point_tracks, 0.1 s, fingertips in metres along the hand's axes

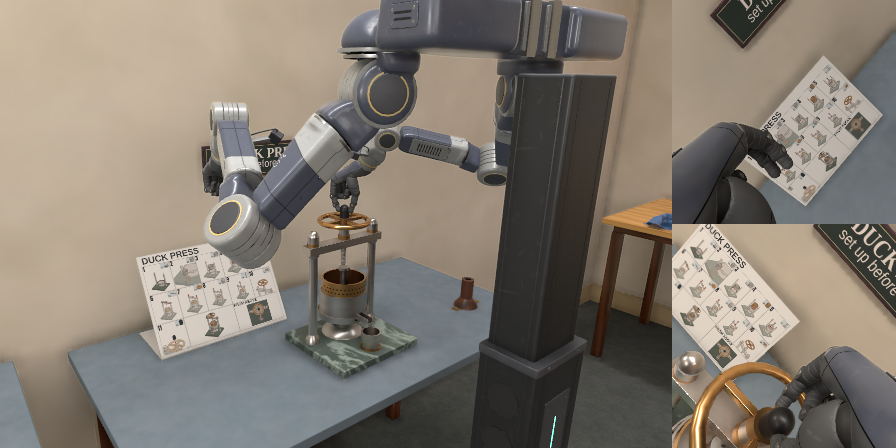R 23 -42 1377, -2 96 28, -82 -17 55, 8, tips 8 31 123, 16 64 125, 6 44 71, -10 40 63, -21 39 57. L -239 -36 1147, -2 96 29, 36 28 -89, 54, tips 15 -12 124, 24 -82 125, 6 -81 125, -10 -40 66, -21 -39 59. Base. Camera 740, 2 -96 -28
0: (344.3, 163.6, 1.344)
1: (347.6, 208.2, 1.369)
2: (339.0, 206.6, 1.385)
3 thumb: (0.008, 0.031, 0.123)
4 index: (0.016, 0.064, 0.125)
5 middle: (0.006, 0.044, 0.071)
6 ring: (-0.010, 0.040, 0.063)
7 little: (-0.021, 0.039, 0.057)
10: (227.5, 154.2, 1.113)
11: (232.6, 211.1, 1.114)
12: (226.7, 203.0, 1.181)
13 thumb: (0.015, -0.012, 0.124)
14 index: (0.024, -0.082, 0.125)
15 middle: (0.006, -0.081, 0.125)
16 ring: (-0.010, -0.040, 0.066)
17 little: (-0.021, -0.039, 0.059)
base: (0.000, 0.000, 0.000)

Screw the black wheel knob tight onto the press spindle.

0: (344.2, 163.3, 1.344)
1: (345.8, 207.8, 1.371)
2: (340.9, 206.3, 1.385)
3 thumb: (0.022, 0.071, 0.104)
4 index: (0.022, 0.028, 0.106)
5 middle: (0.006, 0.043, 0.069)
6 ring: (-0.010, 0.040, 0.061)
7 little: (-0.020, 0.040, 0.055)
10: (227.5, 154.2, 1.113)
11: (232.6, 211.1, 1.114)
12: (226.8, 203.0, 1.180)
15 middle: (0.006, -0.082, 0.126)
16 ring: (-0.010, -0.040, 0.065)
